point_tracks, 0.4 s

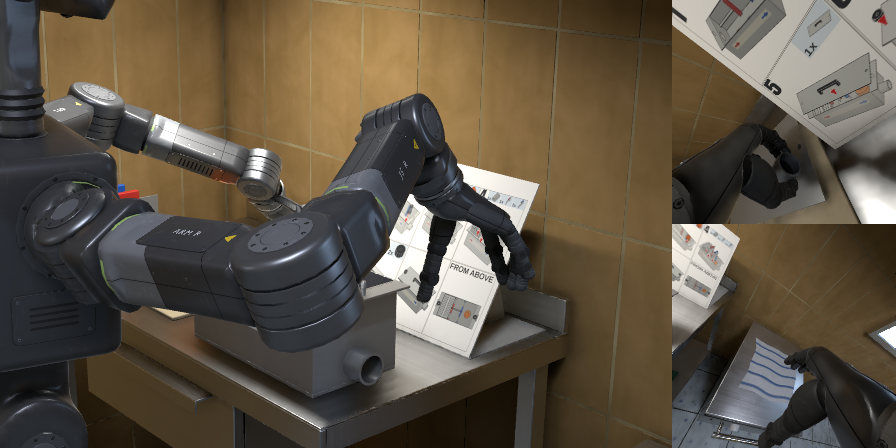R 154 71 1318, -1 96 29, 87 -13 47, 96, tips 15 -12 123, 21 106 124, 4 106 125, -13 107 122, -28 104 102. L -107 61 2115, -27 83 48, -65 21 -73, 33, tips 15 -23 124, 23 -71 125, 6 -72 125, -10 -43 56, -22 -42 51. Base. Camera 723, 1 -96 -29
0: (470.3, 184.7, 1.283)
1: (424.5, 291.3, 1.290)
2: (505.1, 275.7, 1.345)
3: (0.015, -0.012, 0.123)
4: (0.021, 0.106, 0.124)
5: (0.004, 0.106, 0.125)
6: (-0.013, 0.107, 0.122)
7: (-0.028, 0.104, 0.102)
10: (294.4, 201.6, 2.057)
11: (268.7, 258.4, 2.096)
12: (287.9, 251.8, 2.135)
13: (0.015, -0.023, 0.124)
14: (0.023, -0.071, 0.125)
15: (0.006, -0.072, 0.125)
16: (-0.010, -0.043, 0.056)
17: (-0.022, -0.042, 0.051)
base: (0.000, 0.000, 0.000)

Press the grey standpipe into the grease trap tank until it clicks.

0: (470.1, 184.5, 1.283)
1: (424.4, 291.1, 1.290)
2: (505.0, 275.5, 1.345)
10: (293.7, 201.9, 2.058)
11: (270.7, 257.7, 2.102)
12: (284.6, 252.9, 2.130)
13: (0.016, -0.042, 0.119)
14: (0.022, -0.061, 0.123)
15: (0.006, -0.062, 0.122)
16: (-0.011, -0.043, 0.056)
17: (-0.021, -0.041, 0.051)
